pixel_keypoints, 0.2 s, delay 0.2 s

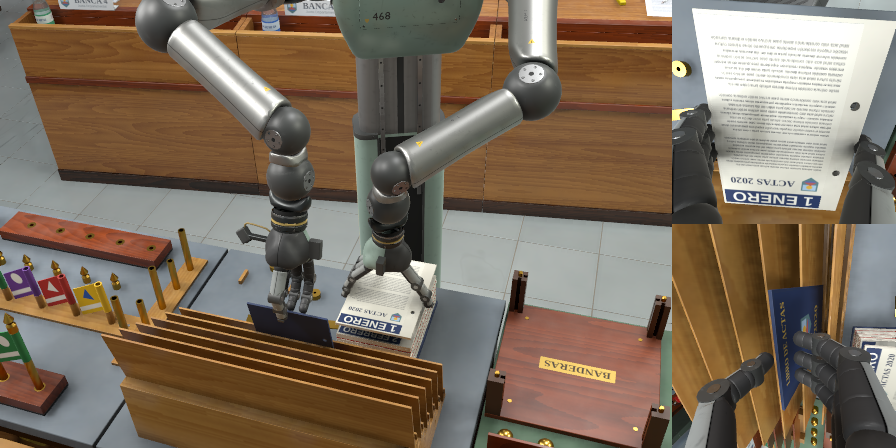R -84 141 1304, -5 93 36, 33 -33 89, 21, tips 0 -21 145, 23 19 146, 0 18 146, -23 18 146. L 102 137 1515, 4 75 66, 94 20 -28, 126, tips 0 83 140, 23 -80 143, 0 -80 143, -23 -79 143. Base. Camera 1165, -6 -78 -62

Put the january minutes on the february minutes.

R453533505447637503457620506t500500500i500500500m500500500r500500500 L550542504586619504516594504t500480508i500510504m500511504r500509504 B500500500
